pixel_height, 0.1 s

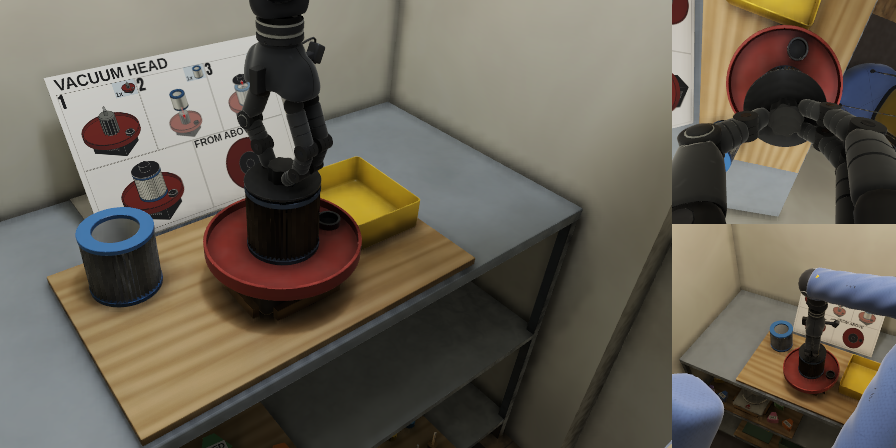R -57 442 744, 0 100 0, 77 0 -63, 32, tips 0 -28 176, 15 26 177, -15 27 177. Base. Camera 679, 3 59 80, 100 -5 0

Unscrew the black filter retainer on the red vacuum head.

R280162237500452500485t500529488i500480492m500478492 B500500500
